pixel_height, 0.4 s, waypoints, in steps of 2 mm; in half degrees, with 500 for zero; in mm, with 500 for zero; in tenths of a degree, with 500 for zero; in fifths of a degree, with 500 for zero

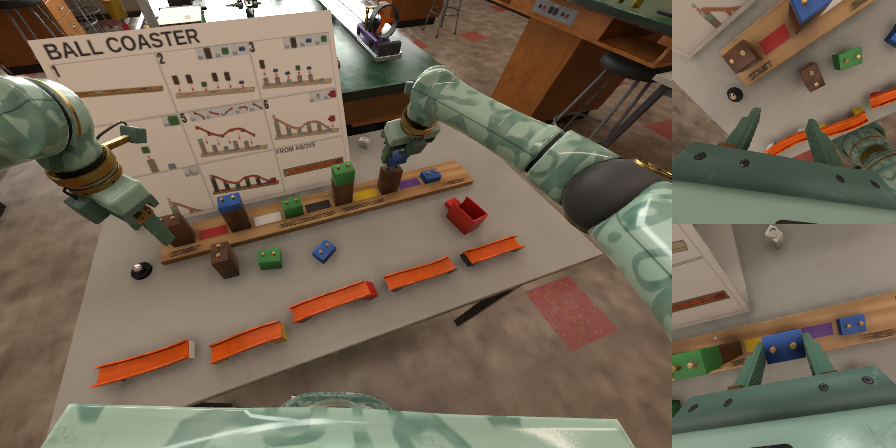R 151 418 516, -10 93 35, 95 -1 31, 50. L -321 361 250, 0 100 0, 89 0 -45, 64. Base. Head 1 54. Camera 1320, 0 81 59, 100 0 0

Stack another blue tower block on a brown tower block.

R394156449500500500486 L149228480 B500500500
